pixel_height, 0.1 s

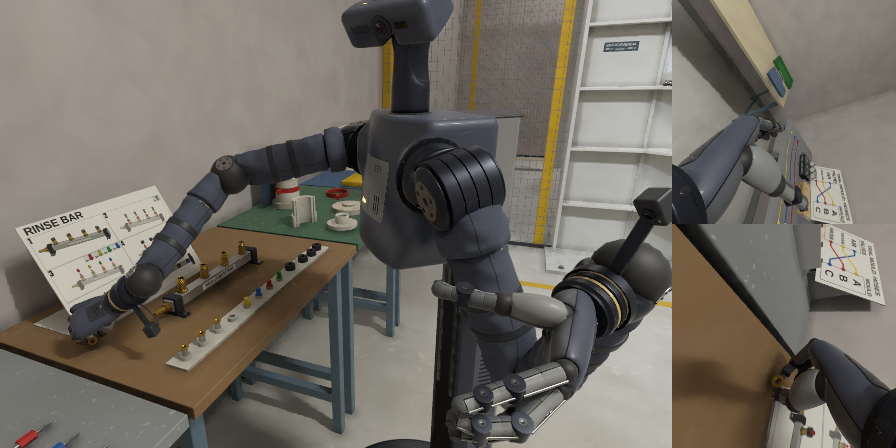R -579 553 838, -46 73 50, -74 0 -68, 4, tips 15 32 125, 16 56 126, 6 44 66, -10 41 59, -21 40 53. L 92 213 303, -100 -5 5, 7 -33 94, 96, tips 15 12 123, 21 -106 124, 4 -106 125, -13 -107 122, -28 -104 102. Base. Camera 575, -1 33 94, 100 3 0

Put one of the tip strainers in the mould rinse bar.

R087328048500500500496t501506498i501494498m500500500r500499501l500500500 L454342362 B500500500
